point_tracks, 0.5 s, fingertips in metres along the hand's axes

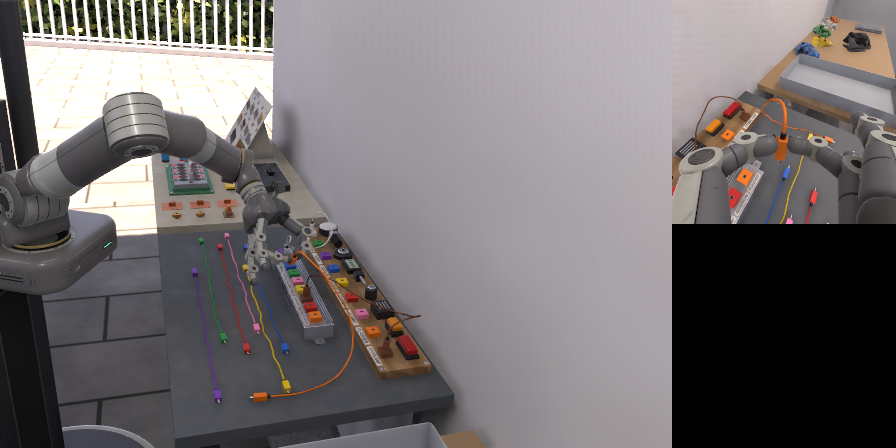R -95 79 1385, 51 79 -34, -75 22 -62, 9, tips 0 -19 157, 30 95 176, 0 13 160, -30 97 176. Base. Camera 863, 6 -92 -39
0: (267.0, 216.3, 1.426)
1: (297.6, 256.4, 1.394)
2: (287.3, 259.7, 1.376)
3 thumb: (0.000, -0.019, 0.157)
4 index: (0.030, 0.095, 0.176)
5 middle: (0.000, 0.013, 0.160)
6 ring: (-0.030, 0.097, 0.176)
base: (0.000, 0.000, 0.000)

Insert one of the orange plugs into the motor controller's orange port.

0: (291.5, 251.3, 1.514)
1: (319.5, 290.4, 1.480)
2: (313.1, 292.8, 1.467)
3 thumb: (0.000, -0.016, 0.155)
5 middle: (0.000, 0.006, 0.156)
